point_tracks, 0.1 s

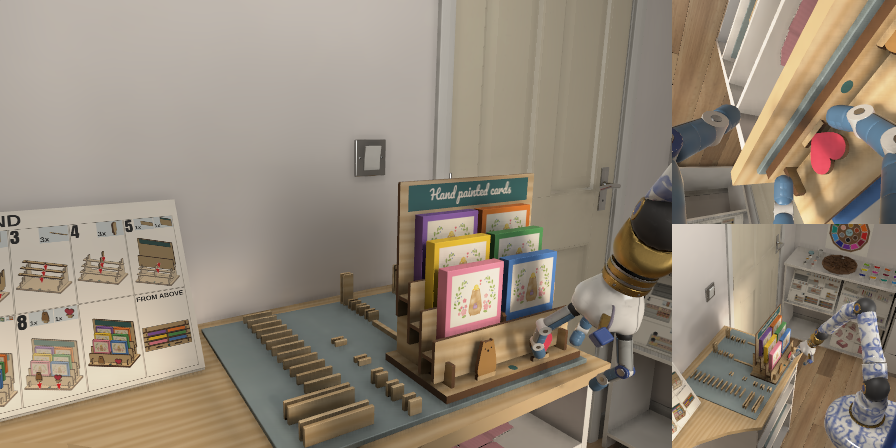R 353 198 704, -18 81 56, -42 -58 70, 78, tips 0 -47 147, 40 23 147, -41 23 147. Base. Camera 382, -1 -98 -19
0: (611.3, 297.4, 0.637)
1: (596.7, 381.5, 0.670)
2: (546.4, 330.9, 0.738)
3: (0.000, -0.047, 0.147)
4: (0.040, 0.023, 0.147)
5: (-0.041, 0.023, 0.147)
base: (0.000, 0.000, 0.000)

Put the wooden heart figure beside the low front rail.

0: (631.8, 279.5, 0.610)
1: (622.8, 375.1, 0.634)
2: (556.1, 312.3, 0.719)
3: (0.000, -0.058, 0.147)
4: (0.050, 0.029, 0.146)
5: (-0.051, 0.029, 0.146)
